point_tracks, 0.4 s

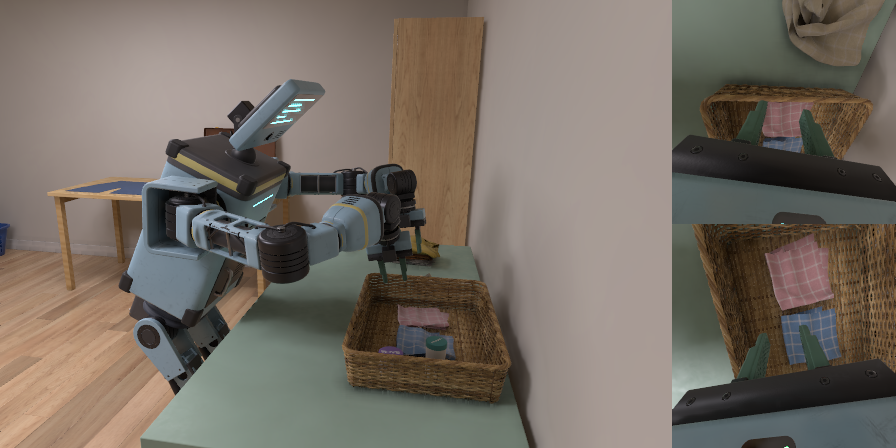R 153 136 1263, 21 84 49, 98 -14 -17, 40. L 227 78 1481, 15 98 14, 94 -9 -32, 43. Base. Camera 622, 1 -97 -25
0: (386.4, 237.1, 1.204)
1: (382.3, 276.7, 1.268)
2: (405.1, 273.8, 1.258)
10: (404.3, 210.0, 1.464)
11: (419.6, 247.8, 1.471)
12: (399.0, 249.4, 1.491)
base: (0.000, 0.000, 0.000)

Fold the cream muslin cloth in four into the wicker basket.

0: (386.5, 237.4, 1.203)
1: (382.3, 277.0, 1.268)
2: (405.1, 274.1, 1.257)
10: (415.4, 207.2, 1.506)
11: (430.6, 243.5, 1.516)
12: (411.7, 243.9, 1.549)
